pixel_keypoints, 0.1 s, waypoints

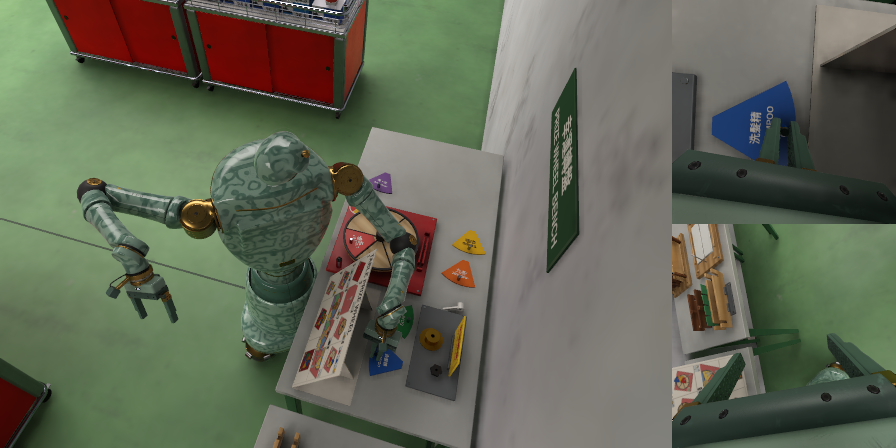R -503 260 1305, 19 90 40, -90 0 44, 110. L 130 430 1516, -18 81 55, -90 -36 24, 11. Base. Camera 1501, 2 -59 -81

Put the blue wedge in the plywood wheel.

R307582500 L551649483539685482545689484 B500500500
